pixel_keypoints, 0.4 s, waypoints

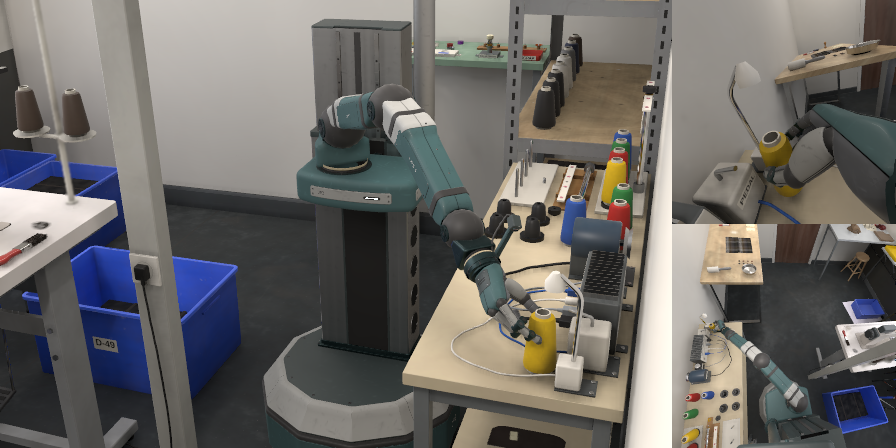R 337 175 1427, 76 64 -16, -48 37 -79, 25, tips 15 18 124, 15 73 125, 6 44 73. Base. Camera 1612, -4 -91 -41

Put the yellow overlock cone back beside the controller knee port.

R645562492704626488698638497t501518497i502482496m500500496 B500500500
